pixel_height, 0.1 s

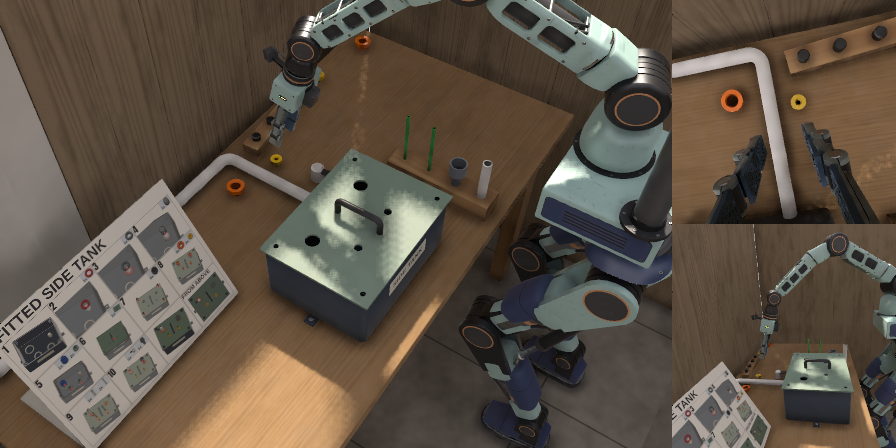R -124 1159 1205, -23 96 14, 50 0 86, 44. Base. Camera 1324, -1 78 63, 100 1 0

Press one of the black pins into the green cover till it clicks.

R272124142503499505500
